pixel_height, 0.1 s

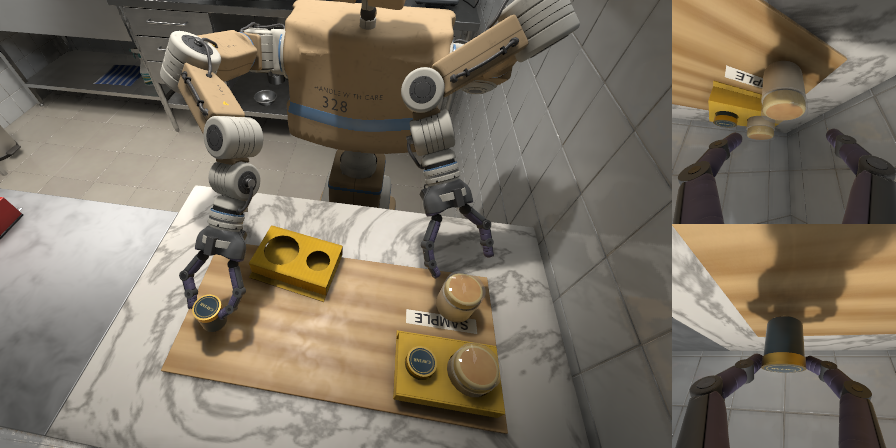R -230 570 259, -23 67 -71, 95 0 -30, 44, tips 0 -31 146, 0 30 146. L 233 523 330, 27 69 -67, 93 0 37, 98, tips 0 58 146, 0 -57 147. Base. Camera 662, 0 78 62, 100 0 0

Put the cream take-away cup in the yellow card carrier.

R229286114500479500485t500509498i500487497 L461259140500500500501t500500500i500500500 B500500500
